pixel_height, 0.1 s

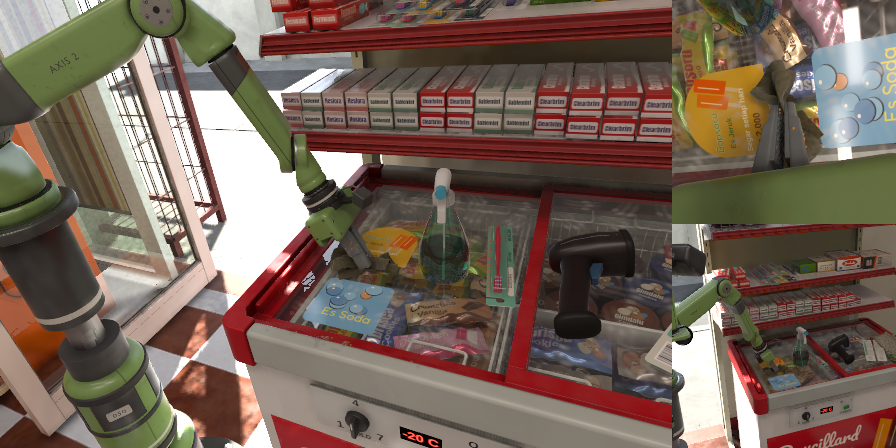R -4 485 656, 43 89 -17, -35 -1 -94, 5. Camera 488, -7 51 86, 99 13 0

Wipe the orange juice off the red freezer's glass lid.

R372265004500500498502
